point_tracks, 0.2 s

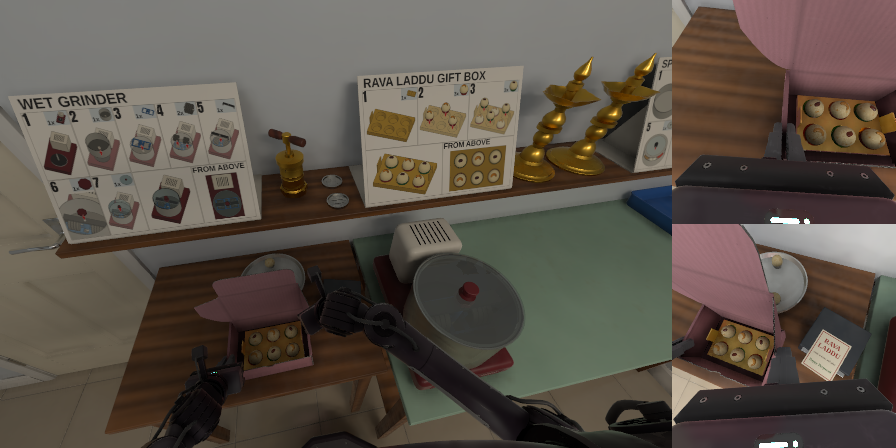R -55 221 668, -31 27 91, 81 -42 40, 0. L -280 356 674, -13 5 99, 98 -14 14, 6. Base. Head -9 46. Camera 1602, 0 -70 -72
0: (326.9, 310.4, 0.559)
1: (310.4, 311.0, 0.664)
2: (317.0, 306.7, 0.672)
10: (211.8, 386.8, 0.555)
11: (232.5, 359.0, 0.676)
12: (222.2, 361.1, 0.672)
base: (0.000, 0.000, 0.000)
head: (-0.151, 0.801)

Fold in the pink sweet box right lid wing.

0: (314.5, 315.7, 0.553)
1: (300.1, 313.3, 0.660)
2: (307.2, 309.2, 0.667)
10: (211.9, 386.8, 0.555)
11: (231.9, 359.2, 0.675)
12: (223.9, 360.8, 0.673)
